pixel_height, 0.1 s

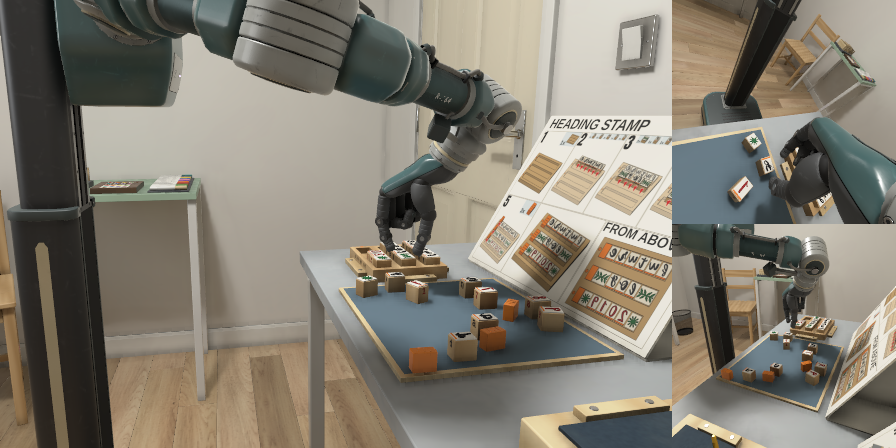R 101 185 756, -1 100 -3, -82 1 58, 17, tips 15 25 124, 15 69 126, 7 43 74, -10 41 65, -21 39 60. Base. Camera 263, 0 20 98, 100 0 0

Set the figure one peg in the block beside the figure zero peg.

R412254070500525499501t500500500i500500500m500500499r500500500l500500500 B500500500
